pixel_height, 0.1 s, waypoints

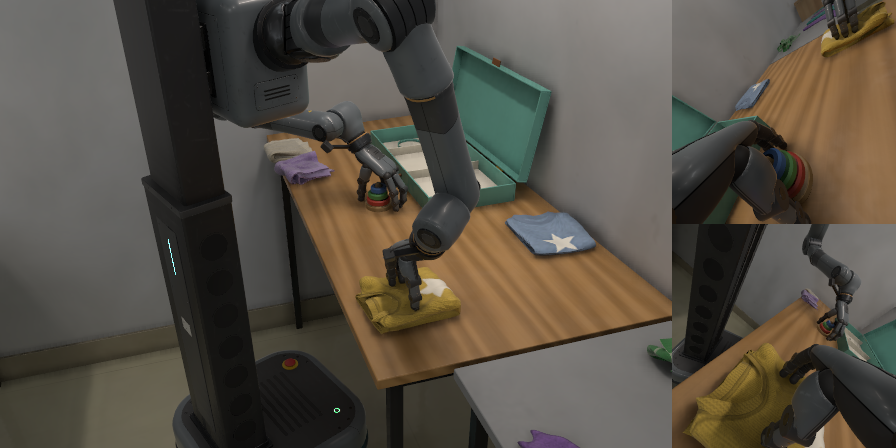R 96 689 976, 1 100 0, -29 0 96, 70, tips 17 4 124, 27 90 125, 6 91 125, -16 85 121. L 72 708 1395, 0 100 0, -85 0 52, 87, tips 17 5 124, 28 -98 125, 6 -98 125, -13 -40 67. Base. Camera 725, -3 48 88, 100 5 0

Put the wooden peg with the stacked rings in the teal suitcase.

R404289036500500500501t500499500i500500500m500500500r500500500 L378199016500500500501t500500500i500500500m500500500r500500498 B500500500
